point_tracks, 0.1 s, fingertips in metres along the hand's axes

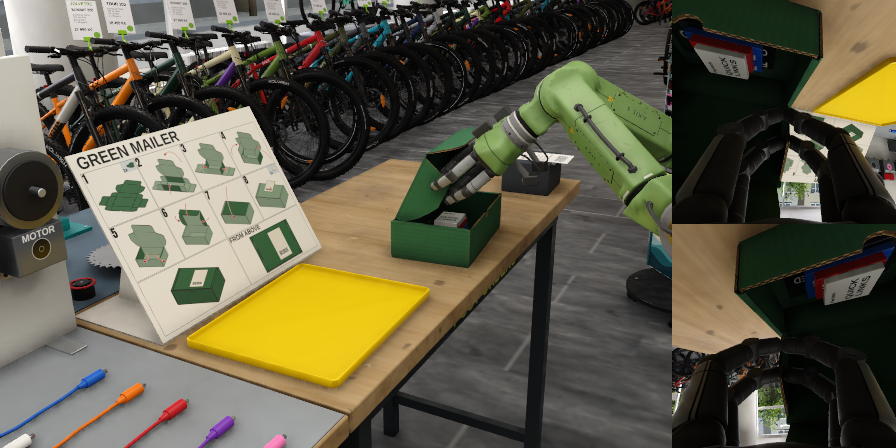R 267 -109 1403, -57 51 65, -66 19 -73, 0, tips 19 -8 130, 18 5 130, -18 6 131, -18 -10 131. L 191 -60 1242, -67 56 48, -28 41 -87, 0, tips 19 6 146, 18 -7 146, -18 -6 145, -18 10 147. Base. Camera 1341, -4 -94 -34
0: (515.2, 131.7, 1.325)
1: (473.2, 167.0, 1.410)
2: (468.0, 168.4, 1.395)
3 thumb: (0.019, -0.008, 0.130)
4 index: (0.018, 0.005, 0.130)
5 middle: (-0.018, 0.006, 0.131)
6 ring: (-0.018, -0.010, 0.131)
10: (498.1, 145.8, 1.184)
11: (443.5, 190.4, 1.233)
12: (445.2, 186.2, 1.250)
13 thumb: (0.019, 0.006, 0.146)
14 index: (0.018, -0.007, 0.146)
15 middle: (-0.018, -0.006, 0.145)
16 ring: (-0.018, 0.010, 0.147)
base: (0.000, 0.000, 0.000)

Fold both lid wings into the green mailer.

0: (528.9, 151.7, 1.334)
1: (478.1, 176.1, 1.416)
2: (473.9, 177.9, 1.400)
3 thumb: (0.019, -0.007, 0.130)
4 index: (0.018, 0.002, 0.129)
5 middle: (-0.018, 0.003, 0.129)
6 ring: (-0.018, -0.005, 0.129)
10: (509.7, 173.0, 1.177)
11: (447.0, 204.2, 1.231)
12: (449.9, 200.0, 1.248)
13 thumb: (0.019, 0.003, 0.145)
14 index: (0.018, -0.004, 0.145)
15 middle: (-0.018, -0.003, 0.145)
16 ring: (-0.018, 0.003, 0.145)
